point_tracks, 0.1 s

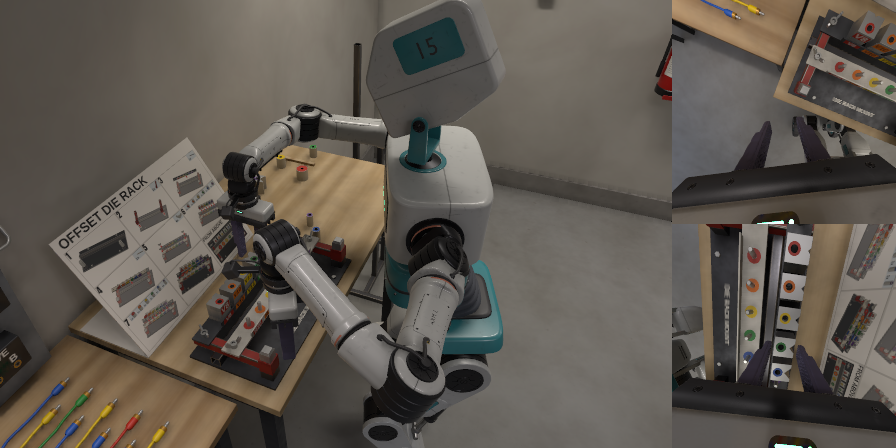R -211 76 1299, 0 78 63, -91 -26 32, 47. L -93 229 1005, 1 77 64, -13 -63 77, 47. Base. Camera 1004, -1 -77 -63
0: (245.9, 215.8, 1.224)
1: (262.7, 256.8, 1.289)
2: (239.9, 249.5, 1.310)
10: (282.3, 298.5, 0.929)
11: (286.2, 326.8, 1.031)
12: (288.1, 354.4, 0.980)
base: (0.000, 0.000, 0.000)

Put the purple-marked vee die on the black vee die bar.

0: (246.4, 205.6, 1.229)
1: (264.2, 248.7, 1.288)
2: (239.9, 238.3, 1.320)
10: (282.3, 298.4, 0.929)
11: (286.2, 326.7, 1.031)
12: (288.1, 354.3, 0.980)
